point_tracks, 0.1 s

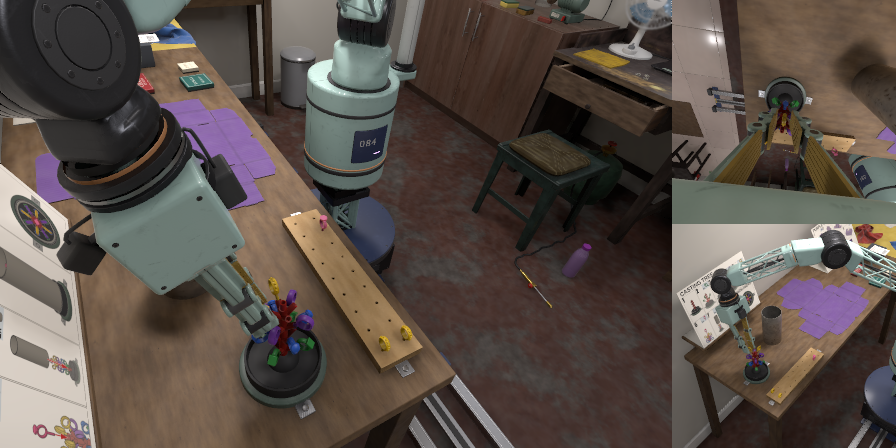R -99 102 486, 22 60 77, -49 -61 62, 26. Base. Camera 579, 8 -74 -67
0: (207.2, 252.8, 0.394)
1: (260.0, 321.7, 0.472)
2: (246.1, 293.3, 0.500)
base: (0.000, 0.000, 0.000)

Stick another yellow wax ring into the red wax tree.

0: (195.3, 248.8, 0.383)
1: (251.4, 320.0, 0.461)
2: (237.7, 291.1, 0.489)
